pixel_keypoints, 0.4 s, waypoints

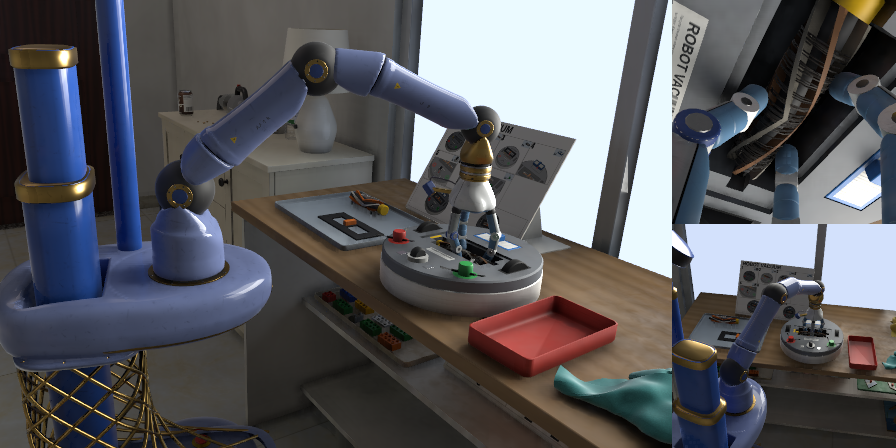R 263 52 1240, -4 95 32, 85 -14 51, 53, tips 0 -21 153, 35 22 152, -34 22 153. Base. Camera 1271, 3 -95 -32

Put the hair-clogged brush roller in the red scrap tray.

R633453499616541502637534496t500514495i501498500m499496500 B500500500
